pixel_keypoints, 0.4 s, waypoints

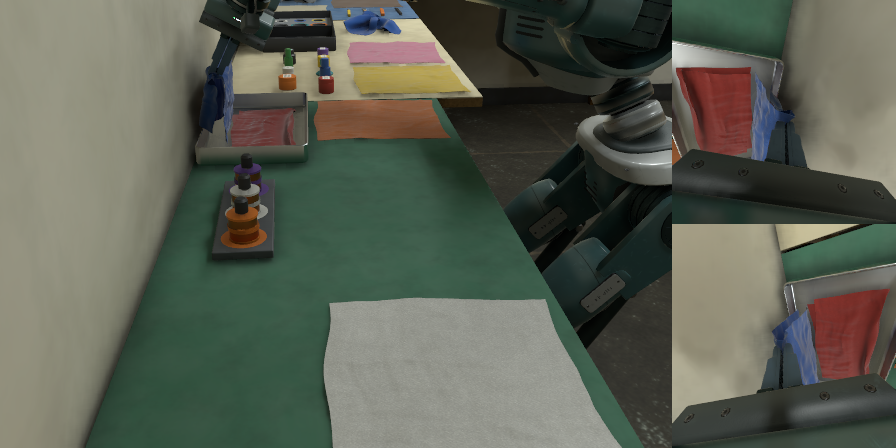R -210 -356 1377, -44 87 21, 89 39 23, 2. L -204 -266 1196, -45 72 53, -89 -38 -24, 1. Base. Camera 449, -1 -89 -45

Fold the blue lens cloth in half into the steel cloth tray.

R418152503388232503395237502 L407183504375271503384277502 B500500500
